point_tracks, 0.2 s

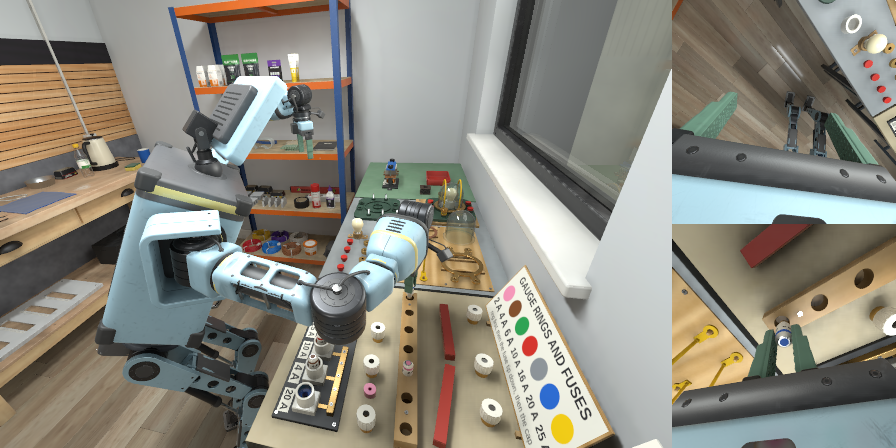R 201 165 816, 6 88 47, -51 43 -75, 19. L -120 -284 1197, 6 88 47, 37 42 -83, 110. Base. Camera 1461, -6 -88 -47
0: (412.1, 246.6, 0.759)
1: (411.8, 280.0, 0.830)
2: (407.1, 288.5, 0.801)
10: (301.4, 119.5, 1.141)
11: (309.7, 155.0, 1.143)
12: (300.2, 147.7, 1.251)
base: (0.000, 0.000, 0.000)

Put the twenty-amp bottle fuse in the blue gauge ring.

0: (407.5, 242.4, 0.733)
1: (406.4, 279.4, 0.797)
2: (403.8, 283.8, 0.782)
10: (301.4, 119.5, 1.141)
11: (309.7, 154.9, 1.143)
12: (300.1, 147.7, 1.251)
